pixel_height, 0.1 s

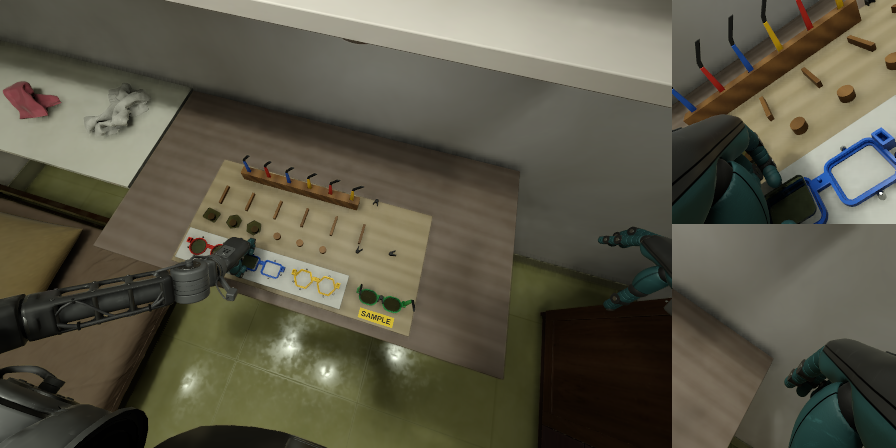R 477 480 99, 0 100 0, 30 0 96, 96, tips 15 -12 123, 21 106 124, 4 106 125, -13 107 122. L -253 787 192, 4 100 -1, -31 0 -95, 20, tips 17 -22 107, 17 -69 108, 6 -45 64, -11 -42 57. Base. Head 17 69. Camera 821, 0 93 36, 100 0 0

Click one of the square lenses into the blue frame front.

R610270341t500500500 L248260028500499500485t500497499i500505499m500500500r500500500
